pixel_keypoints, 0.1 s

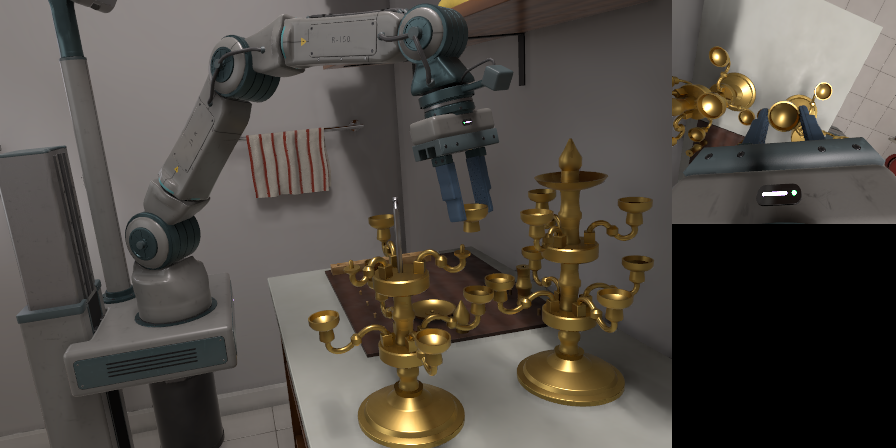R 173 -21 686, 23 97 6, -79 22 -57, 43. Base. Camera 479, -10 -97 -23

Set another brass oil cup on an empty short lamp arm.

R612344507642474506615486515
